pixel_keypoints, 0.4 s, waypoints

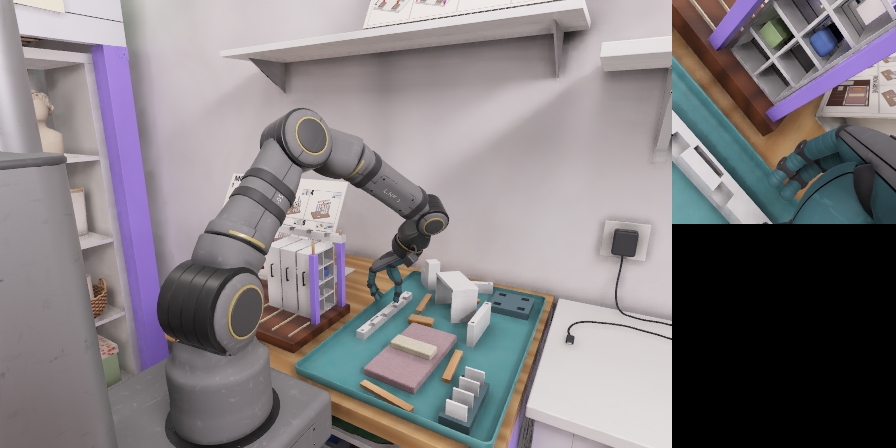R 112 158 895, 14 95 29, -81 -6 58, 29, tips 13 18 105, 20 60 105, 5 60 105. Base. Camera 438, -2 -97 -26

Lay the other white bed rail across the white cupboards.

R544553511559629513541624508t500500500i500500500m500500500
